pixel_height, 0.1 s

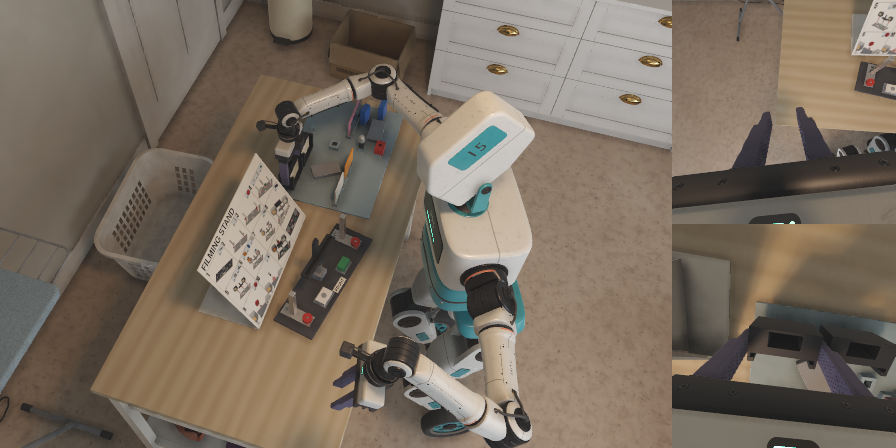R -120 1699 1359, 0 100 0, 29 0 96, 95. L 29 1399 500, -43 90 4, 11 1 99, 39. Base. Camera 1780, 1 83 56, 100 -2 0

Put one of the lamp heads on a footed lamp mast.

R289161117500500500490 L338393381 B500500500
